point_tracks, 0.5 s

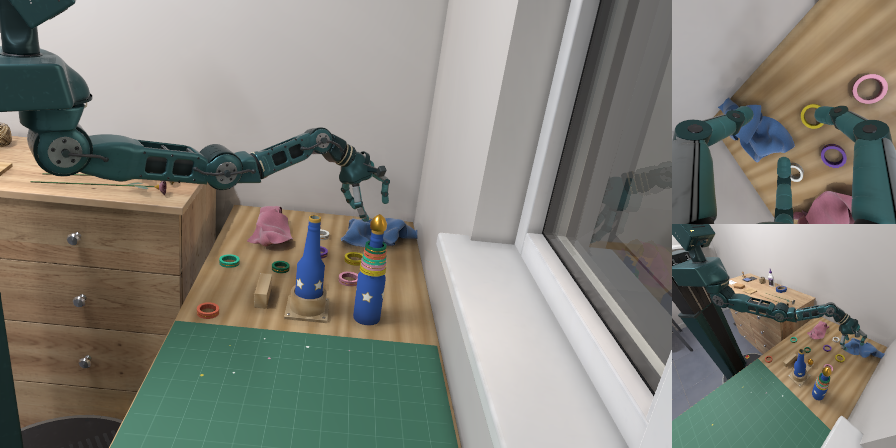R 87 -48 1630, 30 82 48, -91 41 -12, 82, tips 0 -49 153, 43 25 152, -43 25 152. Base. Camera 759, 9 -91 -40
0: (354.3, 167.2, 1.572)
1: (383.9, 197.9, 1.636)
2: (350.1, 213.0, 1.624)
3: (0.000, -0.049, 0.153)
4: (0.043, 0.025, 0.152)
5: (-0.043, 0.025, 0.152)
base: (0.000, 0.000, 0.000)

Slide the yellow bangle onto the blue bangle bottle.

0: (352.7, 182.3, 1.589)
1: (382.1, 212.2, 1.653)
2: (348.5, 227.3, 1.641)
